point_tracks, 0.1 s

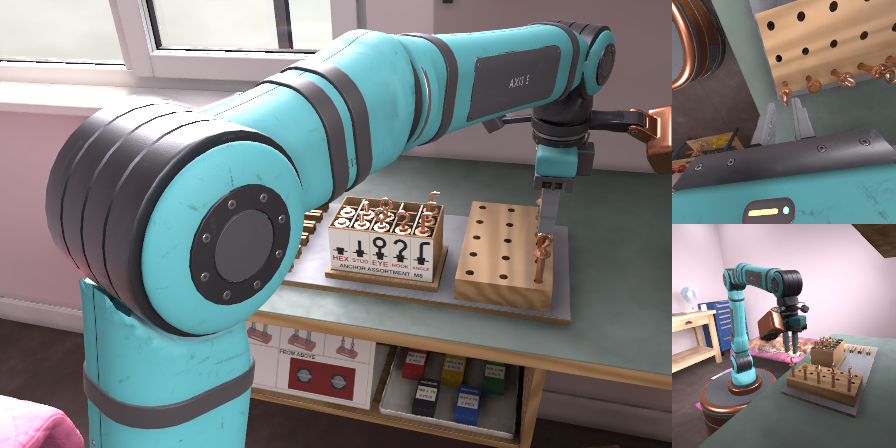R 292 -7 834, 7 85 52, 30 -52 80, 22. Base. Camera 613, -6 -85 -53
0: (557.0, 138.0, 0.771)
1: (545.5, 225.9, 0.818)
2: (546.2, 210.4, 0.851)
base: (0.000, 0.000, 0.000)

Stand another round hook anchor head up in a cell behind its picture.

0: (556.5, 145.9, 0.778)
1: (545.2, 232.7, 0.824)
2: (545.9, 217.0, 0.858)
